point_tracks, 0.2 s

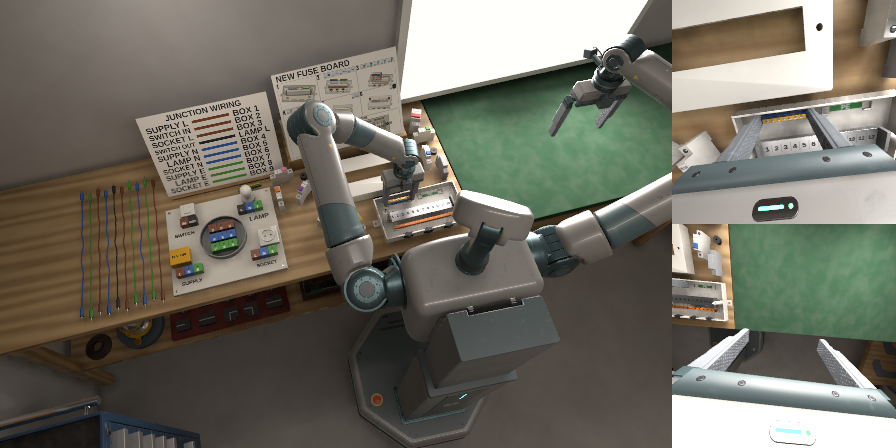R 679 -275 1317, 3 47 88, 98 -18 6, 128. L 216 -86 1605, 3 47 88, 97 -24 9, 83. Base. Camera 1408, -3 -47 -88
0: (595.0, 95.6, 1.211)
1: (550.4, 130.2, 1.312)
2: (600.0, 121.4, 1.322)
10: (400.9, 178.8, 1.499)
11: (412.0, 194.6, 1.609)
12: (383.3, 201.6, 1.600)
base: (0.000, 0.000, 0.000)

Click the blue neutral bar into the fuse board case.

0: (594.9, 95.8, 1.211)
1: (550.3, 130.3, 1.313)
2: (600.0, 121.5, 1.322)
10: (400.9, 178.3, 1.498)
11: (413.3, 193.9, 1.609)
12: (381.9, 201.5, 1.598)
